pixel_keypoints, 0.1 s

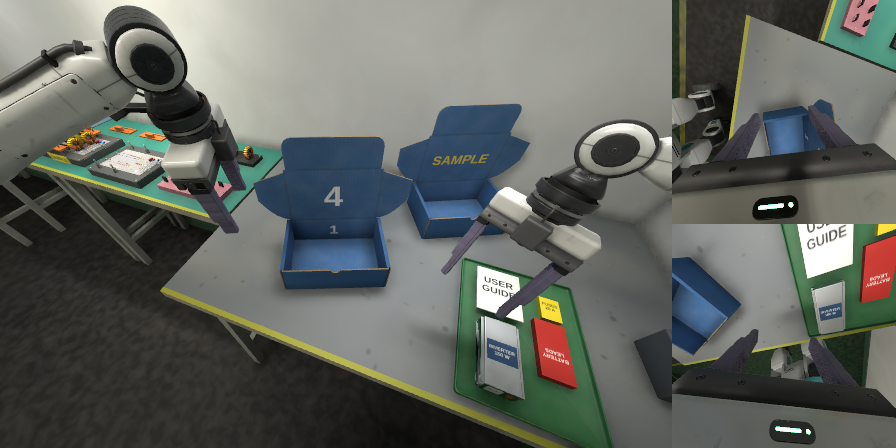R 244 111 435, -29 77 57, 66 59 -46, 95. L -192 -36 470, 0 54 84, -6 -84 54, 90. Base. Head 0 47. Camera 562, 0 -68 -73

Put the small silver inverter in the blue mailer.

R704546544630605477701659499 L371398502403438501393507501 B500500500
